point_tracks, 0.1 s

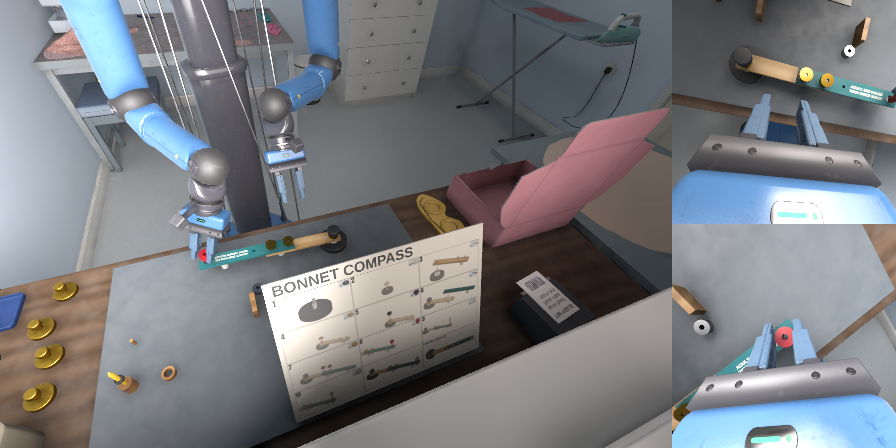R -316 72 717, -26 85 46, -96 -26 -6, 26. L -112 -73 786, 15 93 35, -93 25 -28, 38. Base. Camera 689, 4 -66 -75
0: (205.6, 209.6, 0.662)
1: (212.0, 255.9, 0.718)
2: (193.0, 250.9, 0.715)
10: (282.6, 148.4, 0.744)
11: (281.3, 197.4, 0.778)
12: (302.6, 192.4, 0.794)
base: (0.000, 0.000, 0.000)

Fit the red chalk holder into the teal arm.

0: (205.9, 210.3, 0.663)
1: (210.3, 255.9, 0.719)
2: (195.3, 252.0, 0.717)
